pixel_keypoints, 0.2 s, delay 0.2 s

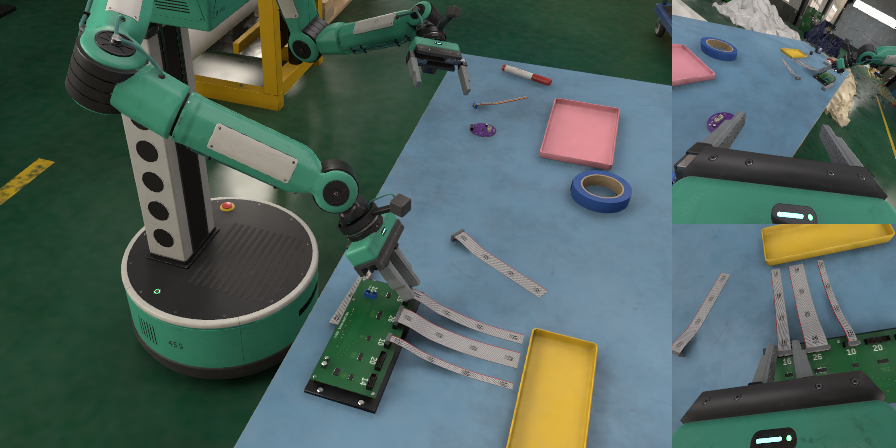R 117 100 1153, 57 76 30, -36 57 -74, 24. L 236 -310 1592, 10 84 -54, -95 -9 -30, 110. Camera 841, 0 -79 -62

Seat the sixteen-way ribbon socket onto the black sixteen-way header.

R530514506572592498569604514 L595235500578285500630298500
